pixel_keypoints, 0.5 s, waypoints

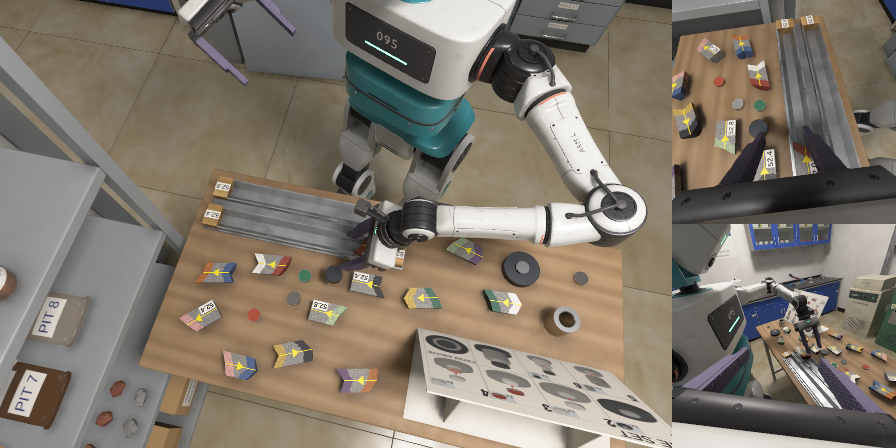R -138 -338 886, 73 67 13, -67 74 -4, 128. L 32 60 1005, -44 26 86, 21 -90 38, 68. Base. Camera 1032, -2 -39 -92

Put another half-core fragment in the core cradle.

R384180499 L486546517454531498447586497 B500500500
